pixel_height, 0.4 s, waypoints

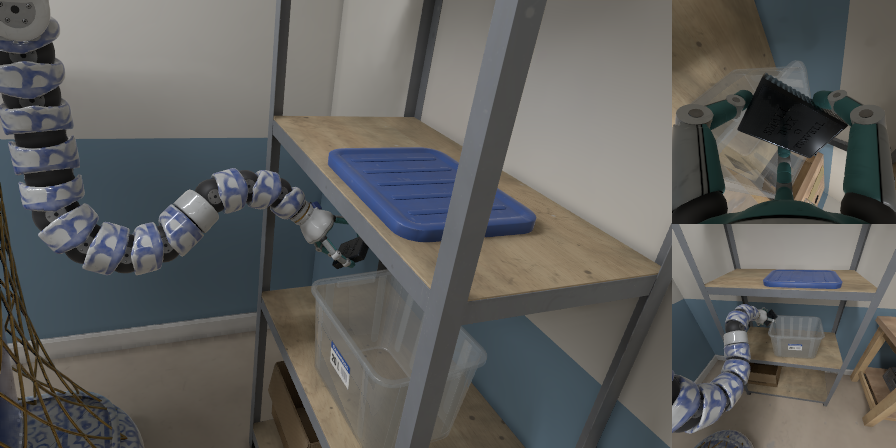R 109 665 1211, 79 61 7, 55 -64 -53, 78, tips 0 -47 146, 39 23 146, -42 25 146. Camera 972, 5 44 90, 99 -11 0

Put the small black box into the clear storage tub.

R379279298542531498485t500515497i478489494m522489496
